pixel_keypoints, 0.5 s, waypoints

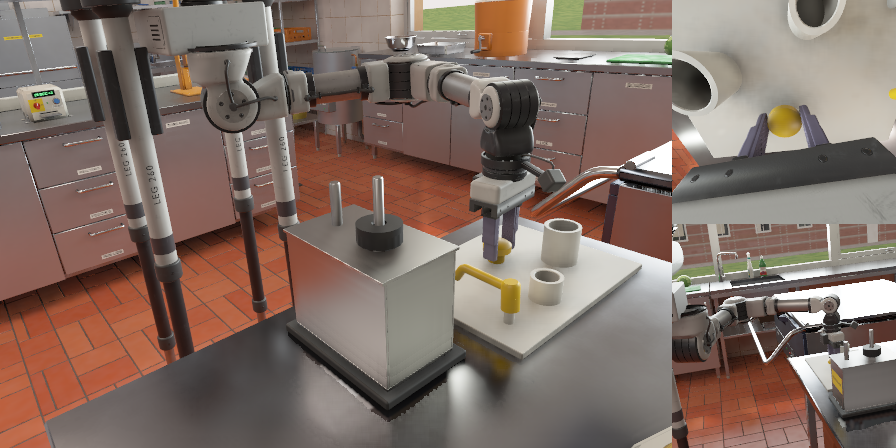R 260 36 800, 7 91 40, -73 32 -61, 43. Camera 1330, -7 -91 -40

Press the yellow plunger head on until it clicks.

R655357420659469423641485428
